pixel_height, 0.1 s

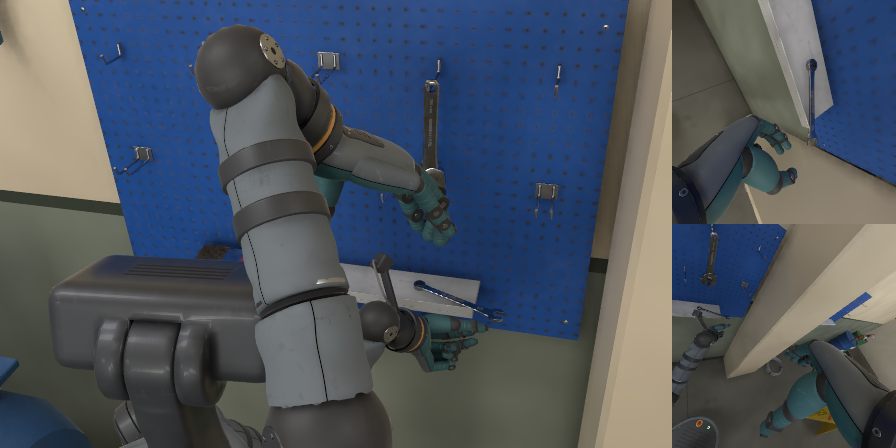R 5 389 564, 0 100 0, 88 0 47, 96, tips 15 -12 123, 21 106 124, 4 106 125, -13 107 122, -28 104 102. L 170 821 920, 95 21 21, 29 -83 -48, 28, tips 15 -25 124, 23 -68 125, 7 -68 125, -10 -40 66, -21 -39 60. Camera 842, -3 54 84, 100 6 0

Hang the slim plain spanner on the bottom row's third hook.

R368242452500500500500 L473333015491489491501t500500500i500500500m500500500r500500499l500500500
